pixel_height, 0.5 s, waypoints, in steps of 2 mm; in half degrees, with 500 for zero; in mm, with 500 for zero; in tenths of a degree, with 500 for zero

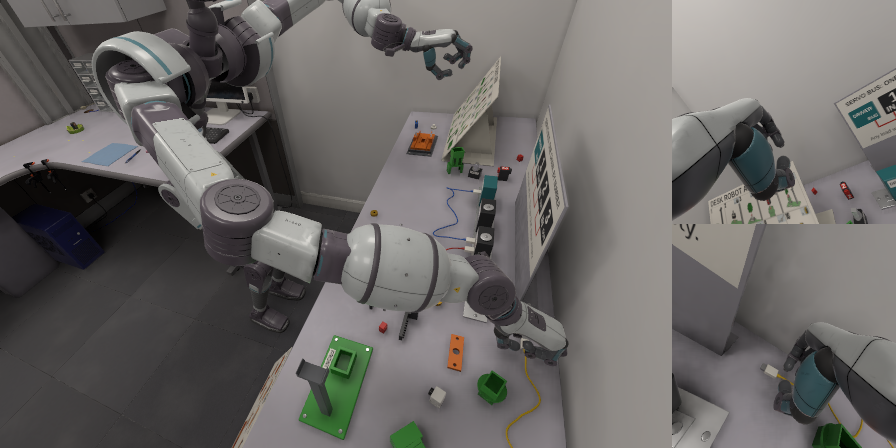R 330 707 319, 2 100 -2, 93 -3 -38, 7, tips 24 38 133, 27 78 135, 8 54 93. L 341 363 1057, 56 82 -14, -79 58 20, 8, tips 24 -38 133, 26 -78 135, 8 -54 93. Base. Camera 1483, -7 67 74, 99 11 0

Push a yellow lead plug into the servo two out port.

R522354382500500499499t500500500i500500500m500500500 L456070560500500500499t500500500i500500500m500499499 B500500500
